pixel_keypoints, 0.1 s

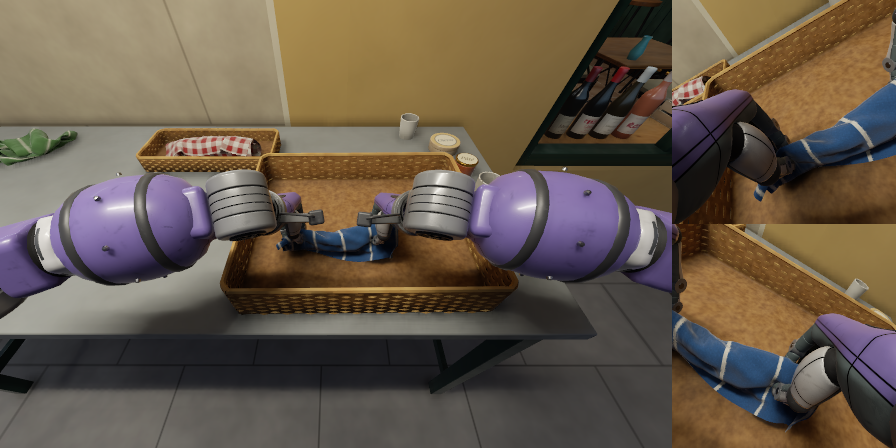R 81 26 513, -13 65 75, 0 -75 66, 2, tips 16 40 122, 21 57 124, 4 57 124, -12 54 122. L -73 25 513, 13 65 75, 4 75 -66, 0, tips 15 -42 123, 21 -55 126, 4 -52 125, -13 -47 121. Base. Head 0 49. Camera 461, 0 -66 -75

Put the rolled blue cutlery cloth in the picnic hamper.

R557464494540534499539524491t500505499i500496498m500500500r500500500 L446463494463534495463522495t503480491i499516494m500507497r500500500 B500500500
